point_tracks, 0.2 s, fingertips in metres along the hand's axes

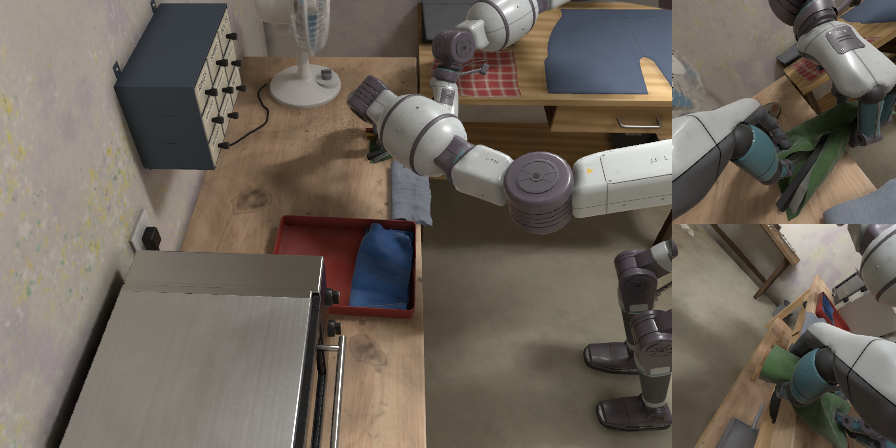R 257 -212 1589, -22 64 74, -9 74 -67, 10, tips 21 43 153, 30 73 155, 6 73 154. L 121 -234 1565, 7 60 80, -7 80 -59, 19, tips 22 -40 153, 30 -80 155, 6 -78 155. Base. Camera 1855, -4 -67 -74
0: (447.8, 108.0, 1.500)
1: (431.6, 139.6, 1.599)
2: (431.9, 147.0, 1.579)
3 thumb: (0.021, 0.043, 0.153)
4 index: (0.030, 0.073, 0.155)
5 middle: (0.006, 0.073, 0.154)
10: (381.0, 98.7, 1.469)
11: (381.0, 139.1, 1.554)
12: (381.5, 128.4, 1.577)
13 thumb: (0.022, -0.040, 0.153)
14 index: (0.030, -0.080, 0.155)
15 middle: (0.006, -0.078, 0.155)
base: (0.000, 0.000, 0.000)

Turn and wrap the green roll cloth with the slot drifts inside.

0: (447.7, 108.0, 1.500)
1: (431.6, 139.7, 1.598)
2: (431.8, 147.0, 1.578)
10: (380.9, 98.7, 1.469)
11: (380.9, 139.0, 1.554)
12: (381.3, 128.5, 1.576)
13 thumb: (0.022, -0.039, 0.154)
14 index: (0.030, -0.078, 0.155)
15 middle: (0.006, -0.077, 0.155)
